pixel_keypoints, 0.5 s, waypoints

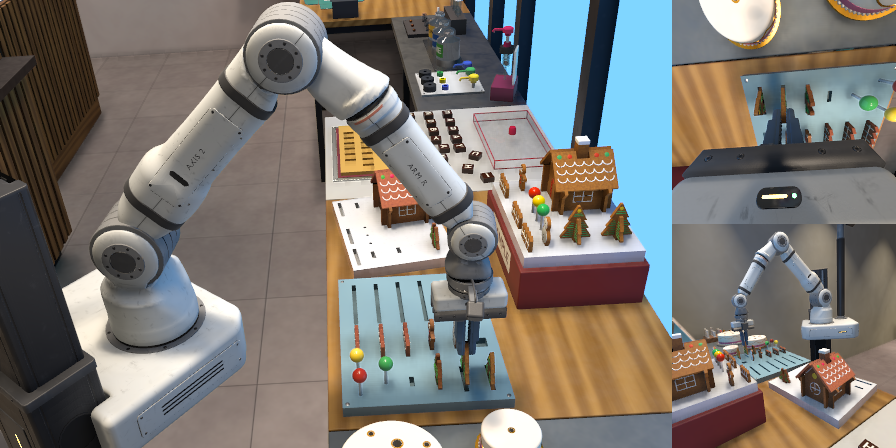R 211 198 1155, 6 84 54, -100 6 1, 6. Base. Camera 874, -6 -84 -54

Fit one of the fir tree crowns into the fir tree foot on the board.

R630540494633632493621631495
